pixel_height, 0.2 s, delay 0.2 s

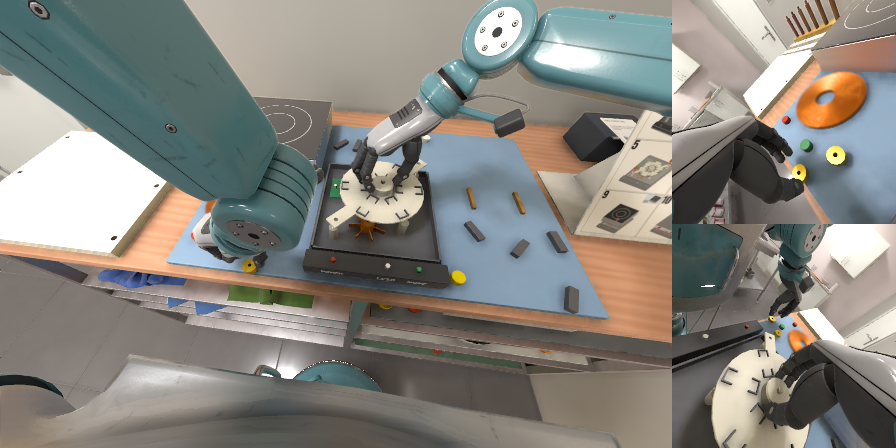R 85 288 295, 0 100 0, -99 0 -12, 32, tips 15 22 124, 24 70 125, 6 70 124. L -150 332 166, 0 100 0, 96 0 -29, 35, tips 15 -22 125, 24 -72 126, 7 -72 125. Base. Camera 390, 0 82 57, 100 0 0

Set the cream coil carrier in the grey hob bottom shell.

R381181102499499501485t502519495i498489497m500493498 L244256058500500500501t500500500i500500500m500500500 B500500500
